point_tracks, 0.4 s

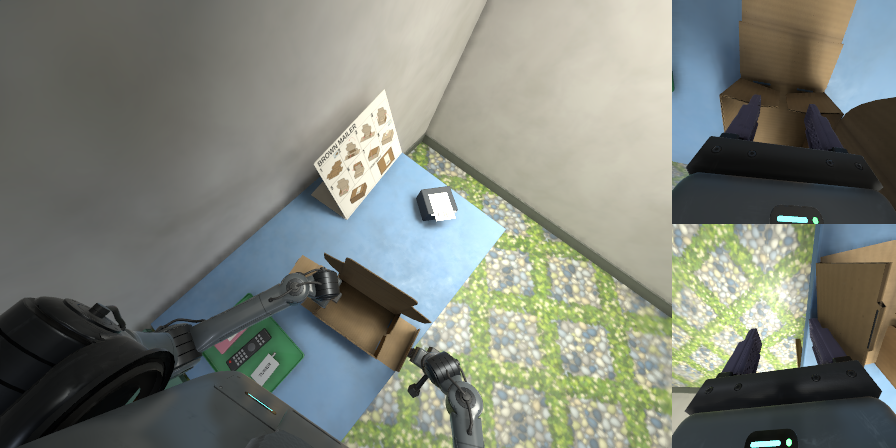R 280 454 852, 3 38 93, -83 -51 23, 68. L -27 234 862, 1 36 93, 56 -78 29, 62. Base. Camera 1775, 0 -36 -93
0: (430.4, 364.0, 0.741)
1: (431.1, 367.6, 0.842)
2: (407.2, 350.9, 0.862)
10: (325.5, 288.3, 0.750)
11: (333.7, 282.2, 0.874)
12: (319.9, 303.1, 0.850)
base: (0.000, 0.000, 0.000)

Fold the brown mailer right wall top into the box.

0: (428.3, 363.3, 0.744)
1: (429.3, 367.0, 0.845)
2: (405.4, 350.4, 0.866)
10: (324.6, 290.2, 0.762)
11: (332.6, 283.8, 0.887)
12: (318.3, 305.4, 0.861)
